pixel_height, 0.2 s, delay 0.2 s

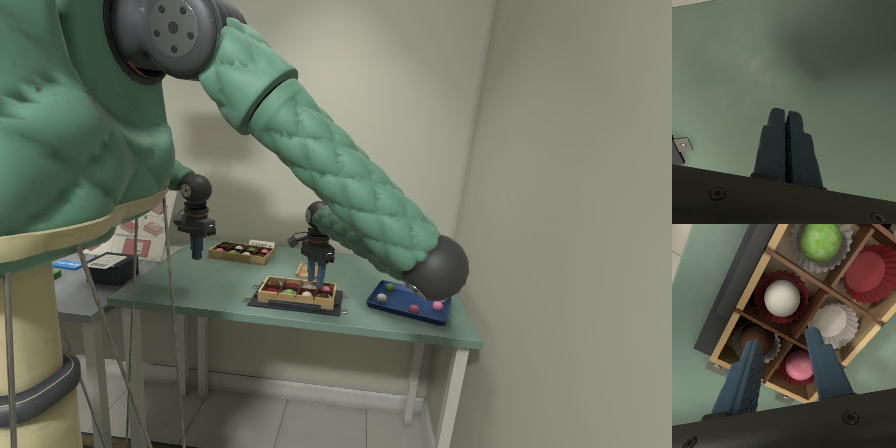R -24 464 1052, 0 100 1, -64 0 77, 36. L -397 419 1065, 0 100 0, -90 0 44, 2. Base. Camera 541, 2 26 97, 100 -9 0

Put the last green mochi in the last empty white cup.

R342277075500506501503 L196254122500500500504 B500500500
